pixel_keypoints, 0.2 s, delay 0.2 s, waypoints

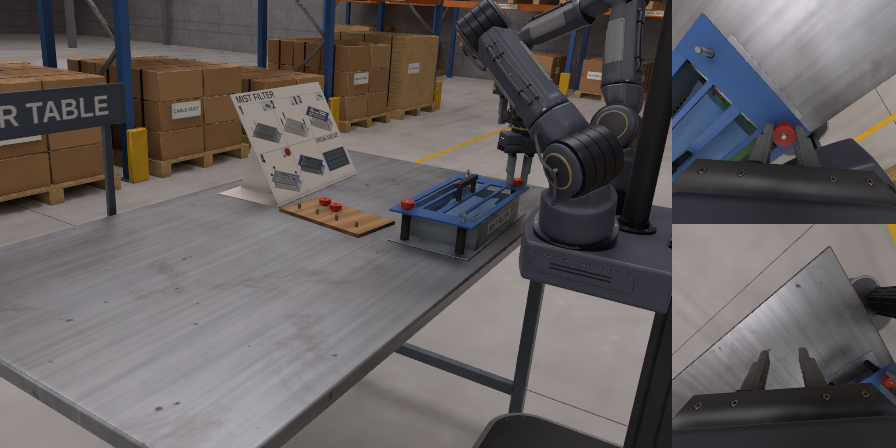R 497 -297 1834, -5 94 33, 39 32 -86, 39. L 459 -113 1603, -6 94 34, 98 -1 21, 27. Base. Camera 491, 5 -94 -33

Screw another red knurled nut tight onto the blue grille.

R675283500 L686363500687433492671430507 B500501500
